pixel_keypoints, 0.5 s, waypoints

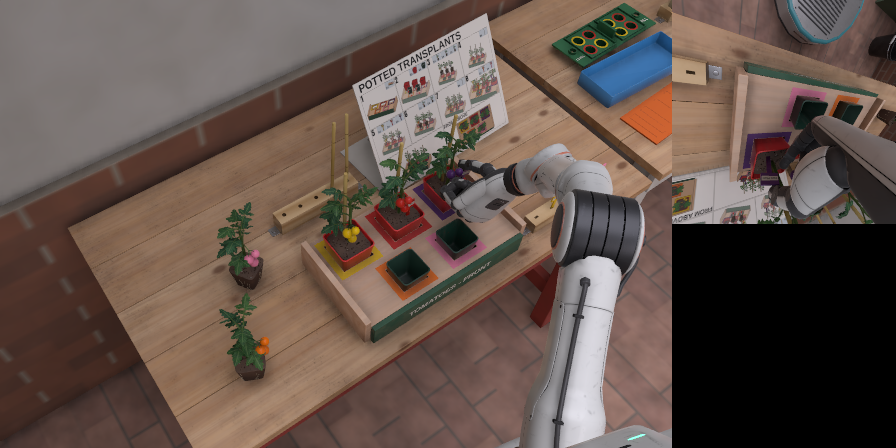R 276 -104 1535, -37 -48 80, -39 86 34, 18, tips 21 39 177, 21 93 179, 9 62 102, -14 57 92, -30 55 83. Base. Camera 2119, 0 -58 -82

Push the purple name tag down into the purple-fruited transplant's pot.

R653470490628422492619448492t501495499i501505499m499500504r499500501l500500501 B500500500
